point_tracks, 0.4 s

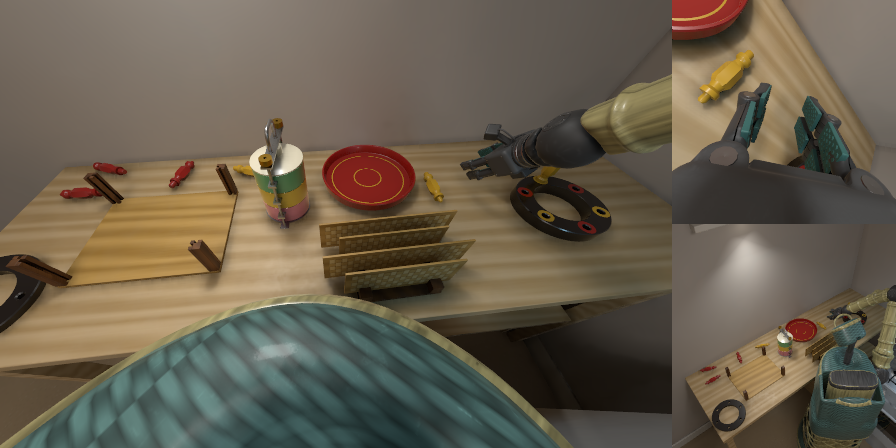R 372 -157 581, 0 -11 99, 81 -58 -6, 44. Base. Head 35 52. Camera 473, 0 -62 -79
0: (515.3, 153.3, 0.462)
1: (467.8, 170.0, 0.583)
2: (488.6, 155.3, 0.579)
base: (0.000, 0.000, 0.000)
head: (0.610, 0.908)

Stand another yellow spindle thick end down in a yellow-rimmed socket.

0: (481.1, 162.7, 0.484)
1: (437.9, 171.3, 0.601)
2: (460.6, 167.9, 0.604)
